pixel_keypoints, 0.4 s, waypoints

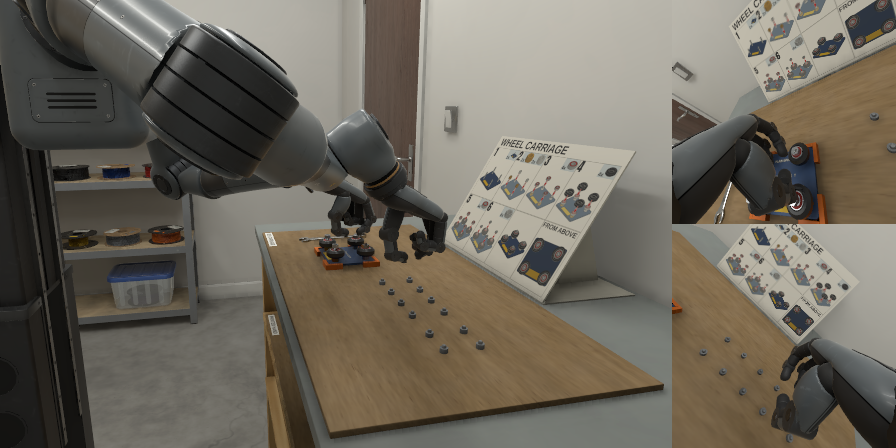R 122 60 799, 0 97 23, 93 -8 37, 8, tips 17 29 108, 25 64 109, 6 43 75, -13 40 66. L 32 25 1061, 0 97 24, -77 15 -62, 7, tips 18 -29 107, 25 -63 109, 6 -44 75, -13 -40 67. Base. Camera 1243, 0 -97 -23

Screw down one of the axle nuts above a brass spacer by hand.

R578444500566556499585553501t499499500i499500500m500500500r500500500 L500438493495525491502521496t500500500i500500500m500500499r500500499 B500500500
